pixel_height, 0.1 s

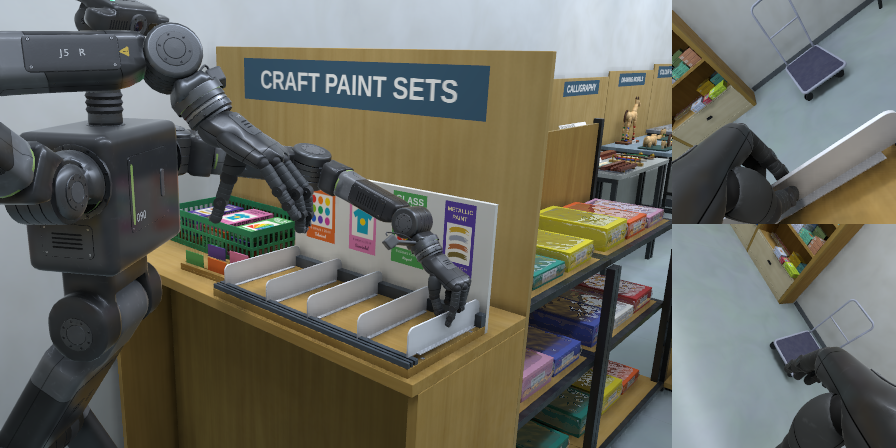R -94 209 798, 0 100 0, 98 0 -18, 96, tips 15 -12 123, 21 106 124, 4 106 125, -13 107 122, -28 104 102. L 242 543 1248, 2 100 -9, -73 7 68, 0, tips 16 -39 124, 17 -52 125, 6 -45 63, -10 -43 56, -22 -42 51. Base. Camera 613, 0 26 97, 100 -2 0

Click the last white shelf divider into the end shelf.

R259216404 L447320068500497500501t503481493i504523489m500501501r500500500l500500500
